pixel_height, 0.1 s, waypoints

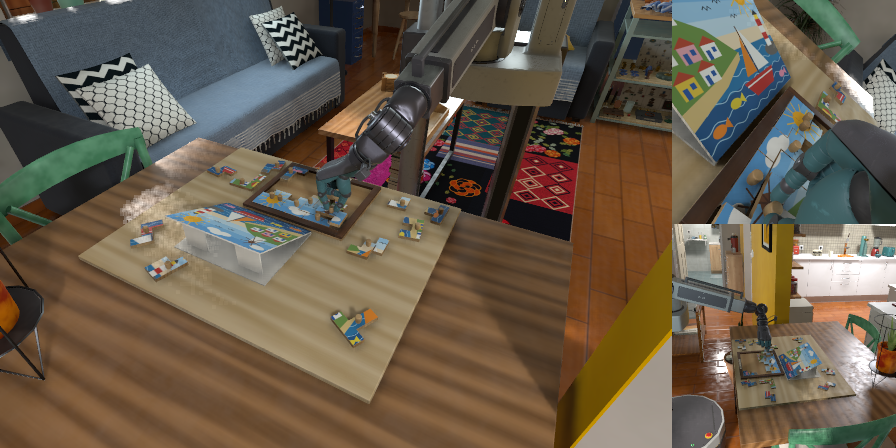R -7 537 735, 0 100 0, -90 0 44, 0, tips 15 40 122, 19 62 122, 6 37 87, -9 31 78, -19 32 70. Base. Camera 596, 0 63 78, 100 0 0

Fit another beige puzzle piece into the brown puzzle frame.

R332205057500506497501t500506498i500496499m500499500r500500500l500500500
